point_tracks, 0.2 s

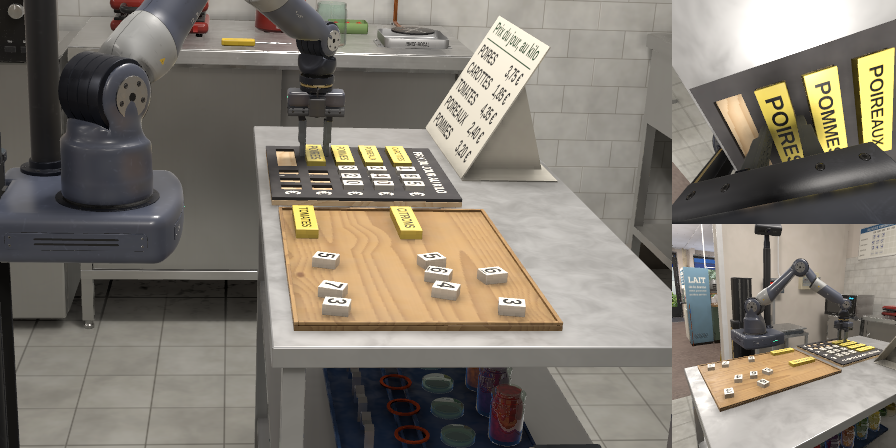R -44 -147 2236, -4 95 32, 100 1 9, 36. Base. Camera 594, 4 -95 -31
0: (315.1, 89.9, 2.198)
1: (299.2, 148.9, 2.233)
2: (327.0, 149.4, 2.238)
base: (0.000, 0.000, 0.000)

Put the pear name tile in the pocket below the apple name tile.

0: (315.1, 90.3, 2.198)
1: (295.6, 149.2, 2.233)
2: (330.5, 149.8, 2.239)
